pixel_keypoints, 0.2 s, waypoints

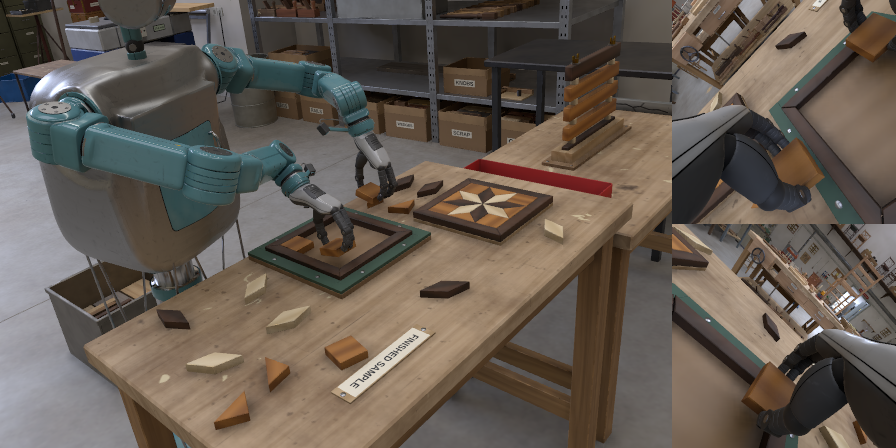R 2 39 1339, 27 92 28, 67 3 -74, 51, tips 15 13 124, 21 78 126, 4 79 125. L 86 -84 1511, -5 82 57, -72 -43 54, 51, tips 15 -14 124, 21 -80 125, 4 -80 125. Base. Camera 687, -12 -89 -43

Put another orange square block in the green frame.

R485450501491527498509528506t500511499i500493499m500496499 L539381500525440497543454502t501490499i500507499m500504499 B500500500
